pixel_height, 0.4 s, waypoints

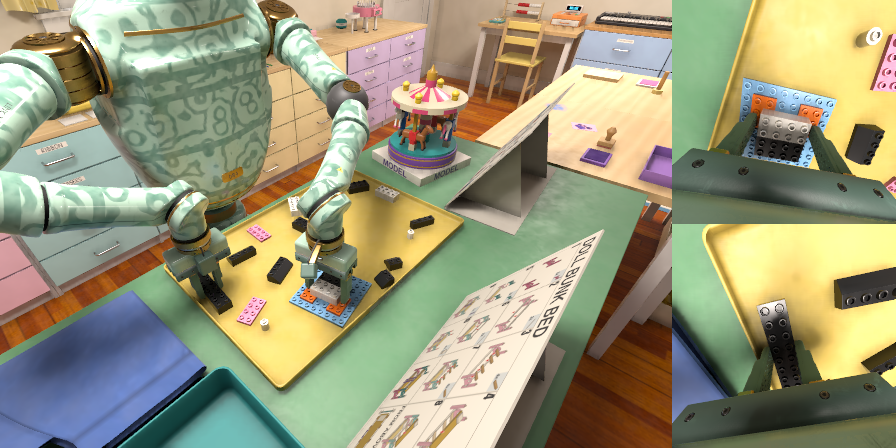R -274 572 516, 0 100 1, 74 -1 68, 31. L -27 561 498, -1 100 0, -86 -1 51, 74. Base. Camera 598, -1 62 78, 100 1 0

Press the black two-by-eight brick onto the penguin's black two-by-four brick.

R208286025500500500469 L326284049500500500500 B500500500
